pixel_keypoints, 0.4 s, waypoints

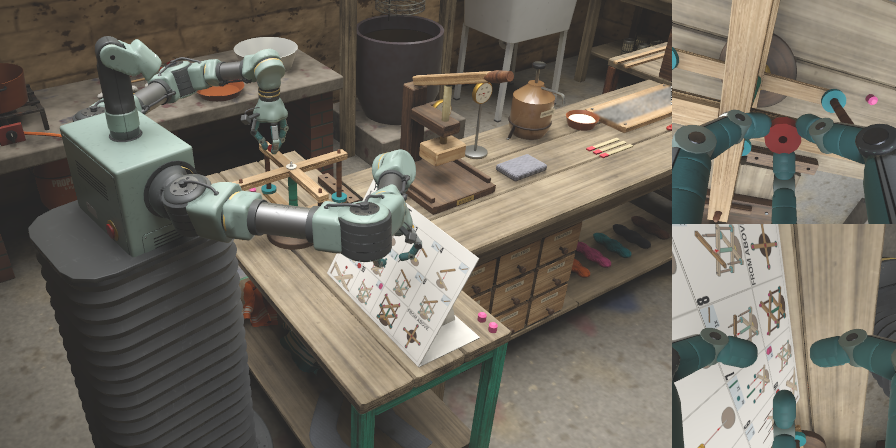R 125 81 1603, 0 83 55, -99 -6 9, 42, tips 0 -29 133, 25 14 133, -25 15 133. L -181 -221 1955, 0 83 56, -98 -12 18, 22, tips 0 19 146, 17 -10 146, -16 -9 146. Base. Camera 1959, -1 -83 -56

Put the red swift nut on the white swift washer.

R554486500564552500541549500t500500500i500500500m500500500 L452336492450393492459394493t500492497i488507494m511505494 B500500500
